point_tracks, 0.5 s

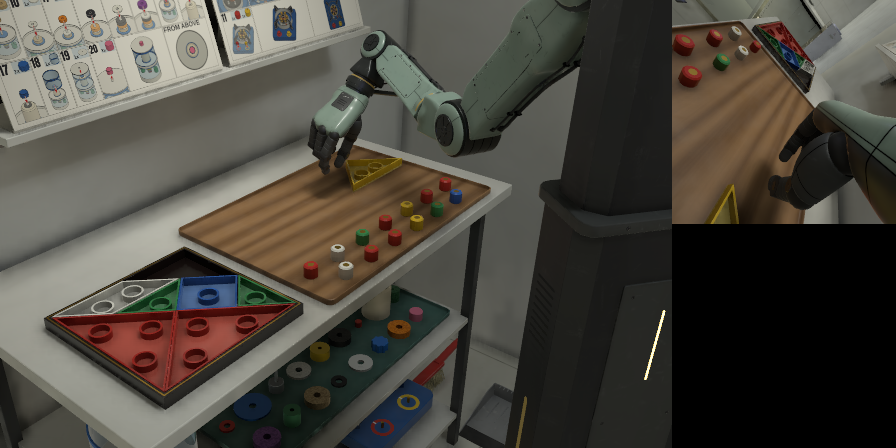R -7 -131 1580, -18 80 58, -63 36 -69, 11, tips 20 35 148, 20 79 149, 8 52 87, -13 48 78. Base. Camera 718, 1 -88 -48
0: (341.6, 114.6, 1.510)
1: (336.1, 161.0, 1.590)
2: (327.0, 165.3, 1.569)
3: (0.020, 0.035, 0.148)
4: (0.020, 0.079, 0.149)
5: (0.008, 0.052, 0.087)
6: (-0.013, 0.048, 0.078)
base: (0.000, 0.000, 0.000)

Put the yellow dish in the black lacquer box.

0: (377.2, 105.6, 1.596)
1: (371.6, 149.5, 1.680)
2: (361.5, 154.5, 1.653)
3: (0.020, 0.030, 0.148)
4: (0.020, 0.084, 0.150)
5: (0.008, 0.052, 0.090)
6: (-0.013, 0.048, 0.080)
